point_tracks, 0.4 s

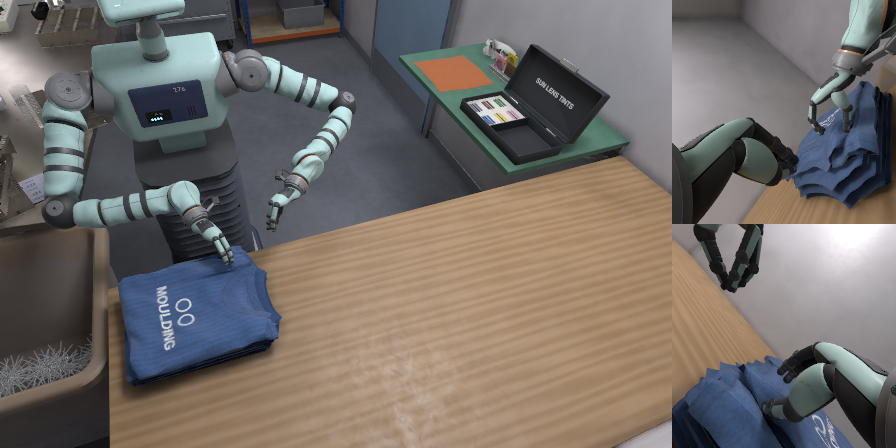R -289 88 1082, 33 88 35, 54 13 -83, 35, tips 13 15 105, 18 64 105, 3 63 105. L -171 7 1102, -29 94 19, 30 -10 95, 0, tips 12 -35 103, 19 -41 105, 3 -40 105. Base. Camera 985, 3 -66 -75
0: (204.7, 216.2, 1.040)
1: (221.3, 254.6, 1.105)
2: (228.1, 258.8, 1.059)
3: (0.013, 0.015, 0.105)
4: (0.018, 0.064, 0.105)
5: (0.003, 0.063, 0.105)
10: (282.7, 182.6, 1.079)
11: (272.4, 225.3, 1.111)
12: (269.0, 226.1, 1.092)
13: (0.012, -0.035, 0.103)
14: (0.019, -0.041, 0.105)
15: (0.003, -0.040, 0.105)
base: (0.000, 0.000, 0.000)

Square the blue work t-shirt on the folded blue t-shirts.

0: (208.8, 220.1, 1.017)
1: (221.1, 254.8, 1.099)
2: (229.3, 263.3, 1.056)
3: (0.013, 0.014, 0.105)
5: (0.003, 0.064, 0.105)
13: (0.012, -0.036, 0.102)
